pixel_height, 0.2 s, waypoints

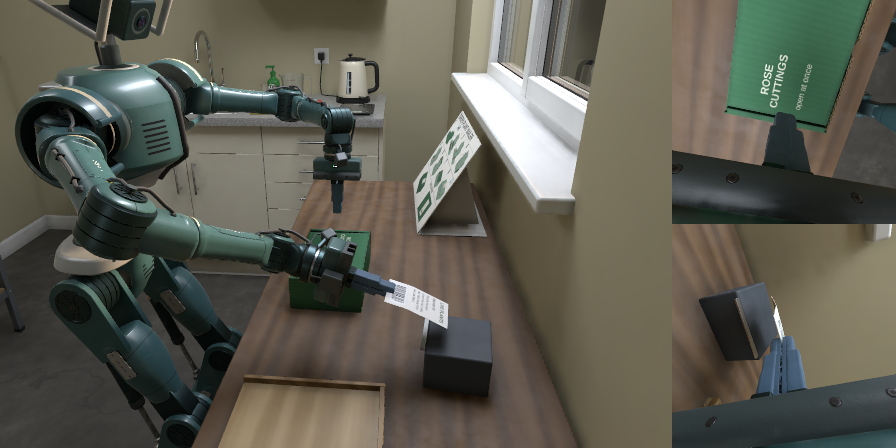R 81 465 750, 94 26 -21, 25 -97 -5, 0. L -5 468 1132, -2 99 -13, -99 0 14, 0. Base. Camera 618, -1 41 91, 100 2 0

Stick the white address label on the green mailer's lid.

R356285152500497499500 L336207149500500500501 B500500500
